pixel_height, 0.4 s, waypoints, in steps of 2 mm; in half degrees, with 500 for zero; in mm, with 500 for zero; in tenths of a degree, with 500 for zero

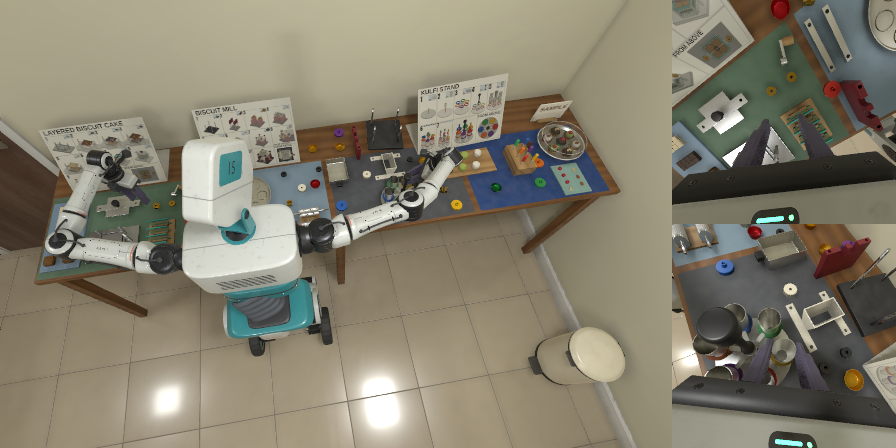R 288 1290 870, -49 85 22, 39 -1 92, 40. L -812 1213 730, 0 100 0, 96 0 -28, 52. Base. Camera 2175, -1 89 45, 100 2 0

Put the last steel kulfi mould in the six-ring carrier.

R406177442500500500515 L138198481 B500500500
